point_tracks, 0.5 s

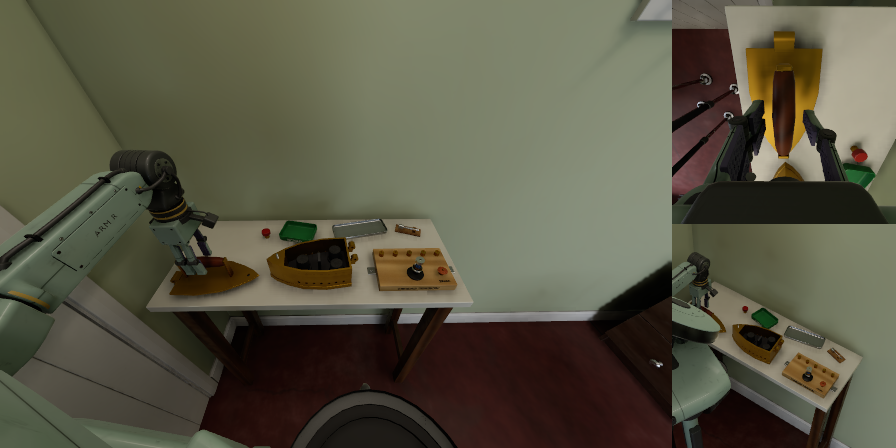R -340 88 562, 0 75 66, -2 -66 75, 50. Base. Camera 519, 0 -75 -66
0: (177.3, 221.9, 0.483)
1: (193.1, 269.4, 0.535)
2: (205.2, 247.8, 0.588)
base: (0.000, 0.000, 0.000)

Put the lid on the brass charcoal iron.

0: (179.0, 224.9, 0.488)
1: (197.7, 265.7, 0.554)
2: (203.6, 255.0, 0.580)
